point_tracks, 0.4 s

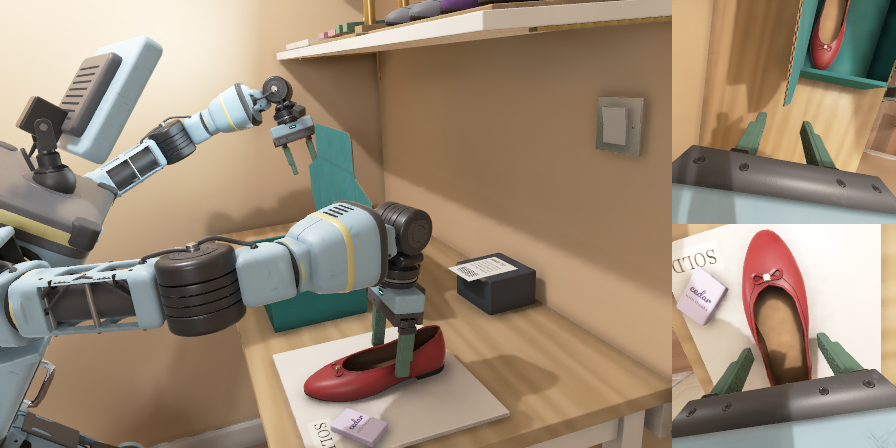R 86 206 839, -6 97 26, -30 -26 92, 88. L -80 -151 1383, 34 93 11, -92 35 -19, 48. Base. Camera 504, -9 -95 -30
0: (395.0, 281.6, 0.808)
1: (402.7, 369.3, 0.789)
2: (376.1, 336.2, 0.889)
10: (288.7, 122.2, 1.370)
11: (292.6, 170.0, 1.377)
12: (316.4, 161.4, 1.390)
base: (0.000, 0.000, 0.000)

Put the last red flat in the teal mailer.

0: (394.5, 293.3, 0.813)
1: (400.0, 378.0, 0.801)
2: (377.5, 348.8, 0.886)
10: (288.6, 122.3, 1.370)
11: (292.5, 170.0, 1.377)
12: (316.3, 161.5, 1.390)
